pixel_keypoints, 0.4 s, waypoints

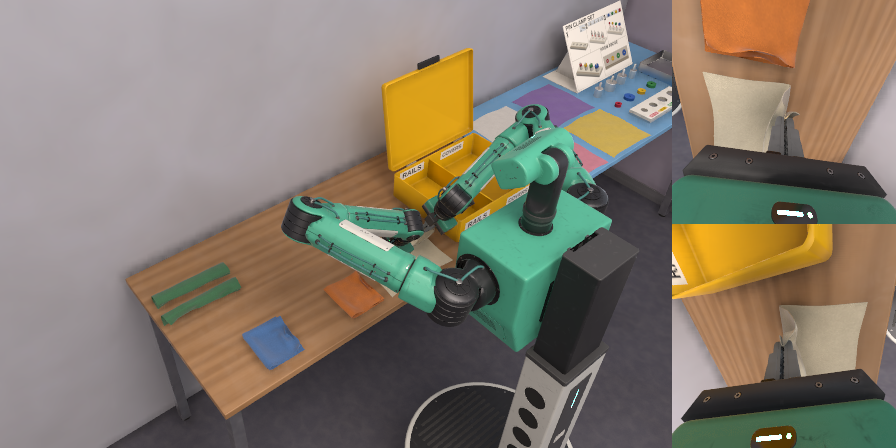R 296 10 2092, -28 39 87, 54 82 -20, 3. L 154 85 2012, -27 40 88, -54 -82 20, 2. Base. Camera 1519, -1 -74 -67

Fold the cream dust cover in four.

R614501496593513497598525497 L570539496553553497556559498 B500500500
